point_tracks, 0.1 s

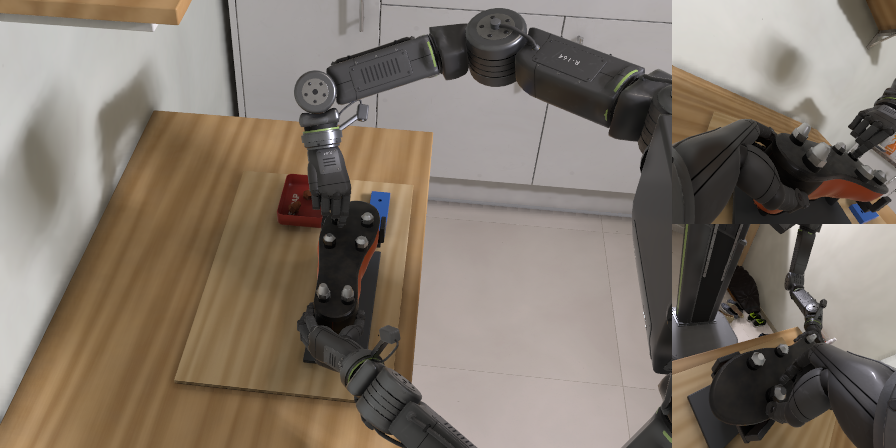R 3 -18 1435, 0 73 68, 24 66 -71, 15, tips 13 20 104, 13 59 106, 5 37 62, -9 34 55, -18 33 50. L 1 137 1335, 14 -46 87, 99 10 -11, 59, tips 13 -5 105, 17 -77 106, 3 -76 106, -11 -75 102, -23 -73 92. Base. Camera 1118, 0 -73 -68
0: (336.7, 154.9, 1.354)
1: (334.1, 205.3, 1.448)
2: (339.2, 219.3, 1.423)
3: (0.013, 0.020, 0.104)
4: (0.013, 0.059, 0.106)
5: (0.005, 0.037, 0.062)
6: (-0.009, 0.034, 0.055)
7: (-0.018, 0.033, 0.050)
10: (323.7, 359.3, 1.230)
11: (361.3, 315.2, 1.331)
12: (310.2, 309.5, 1.339)
13: (0.013, -0.005, 0.105)
14: (0.017, -0.077, 0.106)
15: (0.003, -0.076, 0.106)
16: (-0.011, -0.075, 0.102)
17: (-0.023, -0.073, 0.092)
base: (0.000, 0.000, 0.000)

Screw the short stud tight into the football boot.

0: (336.8, 154.6, 1.354)
1: (334.2, 204.6, 1.449)
2: (339.6, 218.7, 1.424)
4: (0.013, 0.059, 0.105)
7: (-0.018, 0.033, 0.049)
10: (323.8, 359.1, 1.231)
11: (356.6, 314.5, 1.332)
12: (315.1, 309.9, 1.339)
13: (0.013, -0.036, 0.100)
14: (0.017, -0.062, 0.106)
15: (0.003, -0.067, 0.105)
16: (-0.010, -0.070, 0.102)
17: (-0.024, -0.074, 0.092)
